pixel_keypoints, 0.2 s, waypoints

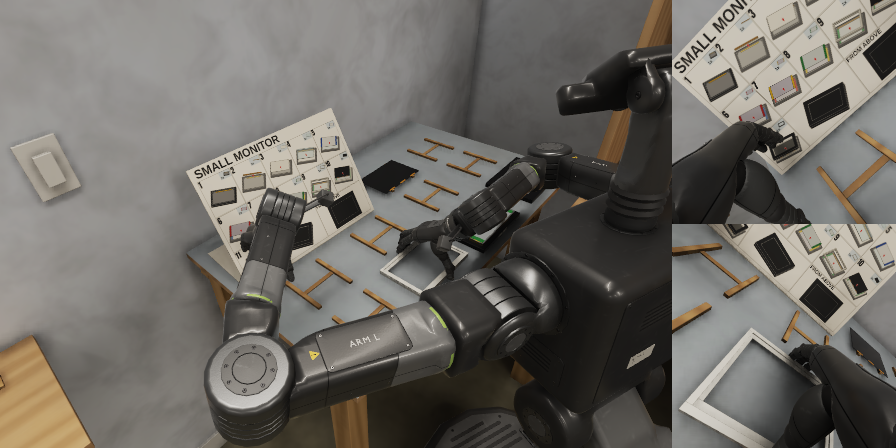R 210 93 991, 5 78 62, -73 -40 56, 96, tips 16 -21 118, 21 116 118, 4 117 119, -12 115 117, -28 110 98. L -127 78 892, 7 78 62, 58 48 -66, 96, tips 15 12 123, 21 -106 124, 4 -106 125, -13 -107 122, -28 -104 102. Base. Camera 706, -7 -78 -62

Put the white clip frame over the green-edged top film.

R591496499607571501568540497t499507502i500493503m500498501r500497501l500500500 L430486500t500500500i500500500m500500500r500500500 B500500500
